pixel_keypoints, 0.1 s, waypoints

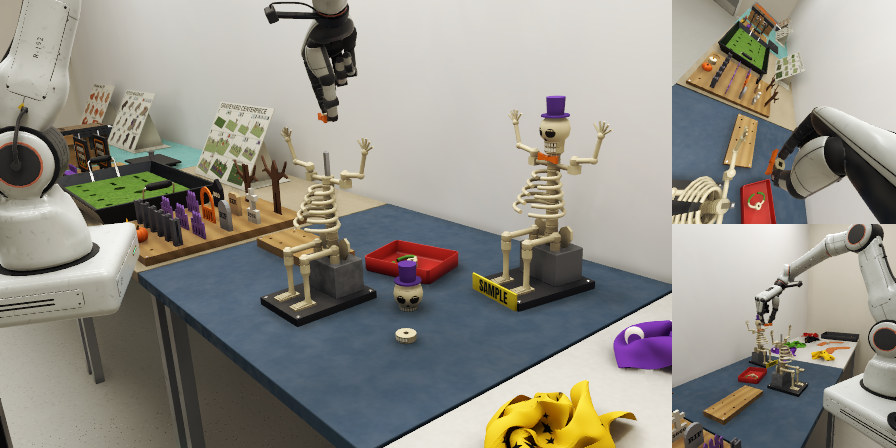R -14 -230 1298, 18 92 34, -22 -30 93, 8, tips 20 46 176, 22 87 178, 9 64 89, -15 61 79, -31 59 72. Camera 542, -7 -95 -30

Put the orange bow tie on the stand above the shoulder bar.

R479245464492340469487338463t502508498i501492498m500500500r500500500l501499501
